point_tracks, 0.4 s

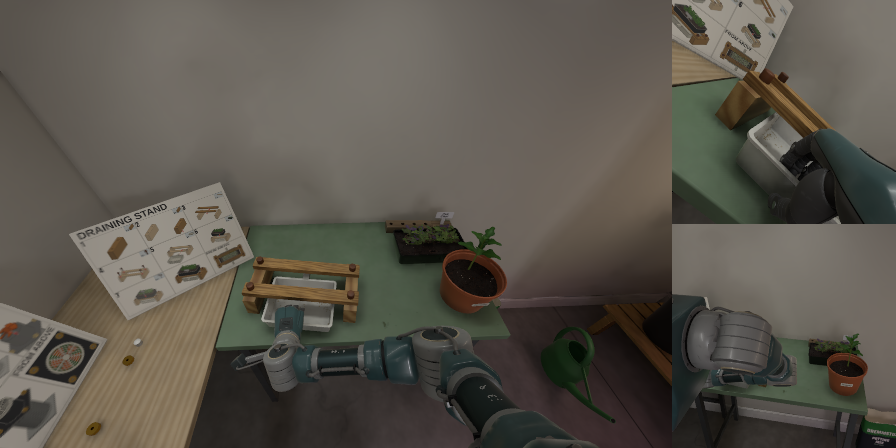R -143 299 766, -2 47 88, -13 -88 46, 20, tips 15 29 124, 21 65 125, 4 64 126, -13 65 122, -28 67 109. Base. Head -3 43. Camera 775, 0 -73 -68
0: (279.7, 318.5, 0.660)
1: (287.0, 331.6, 0.757)
2: (286.3, 317.2, 0.776)
3: (0.015, 0.029, 0.124)
4: (0.021, 0.065, 0.125)
5: (0.004, 0.064, 0.126)
6: (-0.013, 0.065, 0.122)
7: (-0.028, 0.067, 0.109)
base: (0.000, 0.000, 0.000)
head: (-0.050, 0.749)

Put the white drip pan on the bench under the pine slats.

0: (279.1, 317.4, 0.656)
1: (286.5, 331.1, 0.752)
2: (285.9, 315.8, 0.772)
3: (0.015, 0.027, 0.125)
4: (0.021, 0.067, 0.125)
5: (0.004, 0.066, 0.126)
6: (-0.013, 0.067, 0.122)
7: (-0.028, 0.069, 0.109)
head: (-0.048, 0.749)
